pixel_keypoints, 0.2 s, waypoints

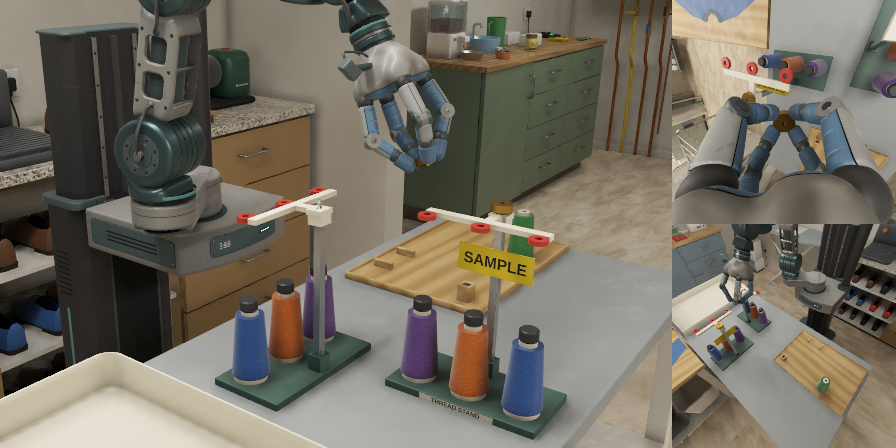R 118 -96 1100, 39 92 2, -19 6 98, 24, tips 0 -21 157, 22 0 157, 0 21 157, -21 0 157. Base. Camera 1398, 1 -94 -33

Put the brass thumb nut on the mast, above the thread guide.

R531272477558401495551400483t500510496i484500492m500483492r518500491 B500500501
